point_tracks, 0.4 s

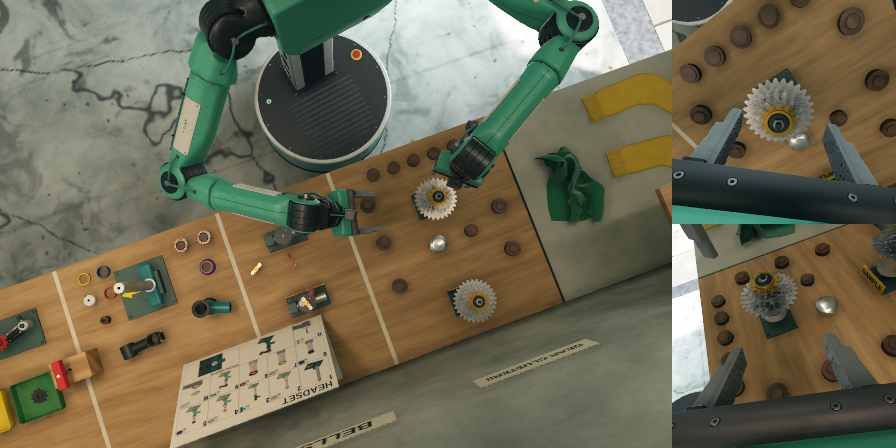R 95 -30 1259, 81 -4 59, 11 99 -8, 77. L 292 -119 1251, 1 9 100, 93 37 -5, 80. Base. Camera 1457, 0 -9 -100
0: (334.3, 212.7, 1.188)
1: (369.9, 192.3, 1.263)
2: (374.5, 230.1, 1.255)
10: (461.8, 166.4, 1.131)
11: (468.7, 183.3, 1.249)
12: (431.9, 168.7, 1.253)
base: (0.000, 0.000, 0.000)

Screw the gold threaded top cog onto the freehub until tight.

0: (334.8, 212.3, 1.188)
1: (370.3, 192.0, 1.263)
2: (374.9, 229.8, 1.255)
10: (475.9, 137.0, 1.111)
11: (481.5, 156.9, 1.228)
12: (444.0, 142.2, 1.232)
